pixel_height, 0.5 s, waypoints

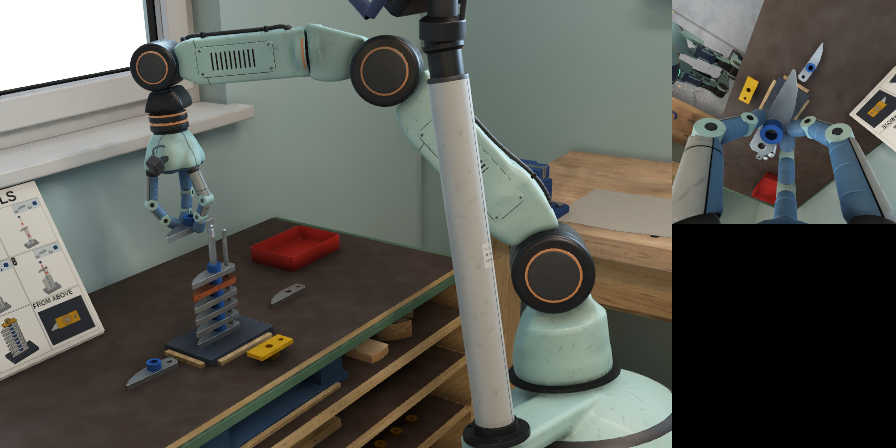R -259 452 1361, 6 100 -5, -79 8 61, 17, tips 0 -31 146, 9 7 141, -3 6 143. Base. Camera 707, -1 32 95, 100 4 0

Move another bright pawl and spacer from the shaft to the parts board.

R174286167499500500485t500528488i489486490m508476488 B500500500
